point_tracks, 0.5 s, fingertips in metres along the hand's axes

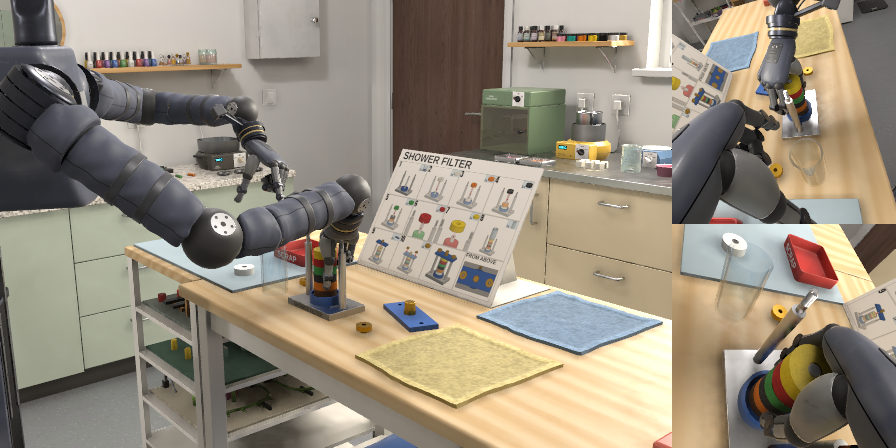R -21 109 1542, -12 97 21, -9 -23 97, 43, tips 15 17 124, 23 75 125, 6 75 125, -10 40 66, -22 39 60. L -163 -52 1657, -17 98 -6, -85 -11 52, 72, tips 15 12 123, 15 -106 124, 7 -44 74, -10 -40 66, -21 -40 59. Base. Camera 1370, -2 -97 -23
0: (331.7, 219.4, 1.516)
1: (325.9, 282.3, 1.511)
2: (323.4, 273.0, 1.572)
3 thumb: (0.015, 0.017, 0.124)
4 index: (0.023, 0.075, 0.125)
5 middle: (0.006, 0.075, 0.125)
6 ring: (-0.010, 0.040, 0.066)
7 little: (-0.022, 0.039, 0.060)
10: (268.6, 144.5, 1.665)
11: (242.4, 197.0, 1.682)
12: (276.4, 201.0, 1.633)
13 thumb: (0.015, 0.012, 0.123)
14 index: (0.015, -0.106, 0.124)
15 middle: (0.007, -0.044, 0.074)
16 ring: (-0.010, -0.040, 0.066)
17 little: (-0.021, -0.040, 0.059)
base: (0.000, 0.000, 0.000)

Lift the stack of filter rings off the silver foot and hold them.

0: (331.8, 219.4, 1.516)
1: (325.5, 280.7, 1.521)
2: (323.8, 274.4, 1.563)
3 thumb: (0.017, 0.041, 0.120)
4 index: (0.022, 0.063, 0.124)
5 middle: (0.006, 0.062, 0.123)
6 ring: (-0.010, 0.040, 0.064)
7 little: (-0.021, 0.040, 0.058)
10: (268.7, 144.5, 1.665)
11: (242.5, 197.1, 1.681)
12: (276.3, 201.0, 1.634)
14 index: (0.015, -0.105, 0.123)
17 little: (-0.021, -0.039, 0.059)
